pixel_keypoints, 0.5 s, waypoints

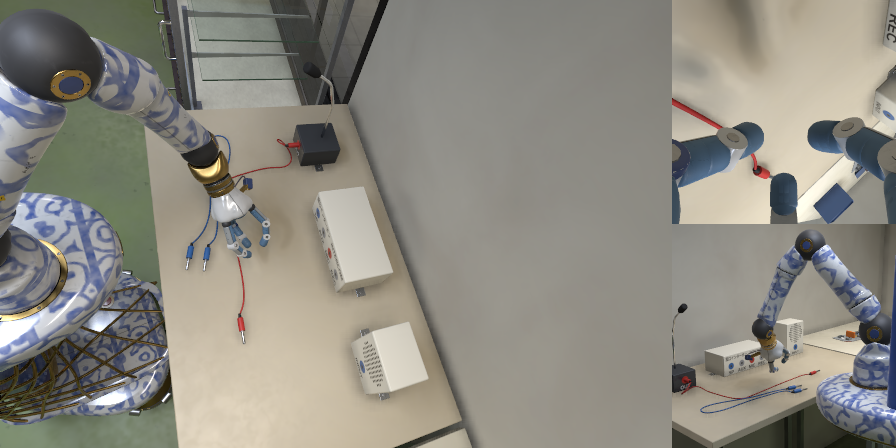R -196 50 870, 30 81 51, 66 20 -72, 33, tips 0 -23 147, 22 13 146, -22 12 147. Base. Camera 903, 25 -43 -87

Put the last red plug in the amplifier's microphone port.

R400551460404616445407632440t500500500i500500500m500500500
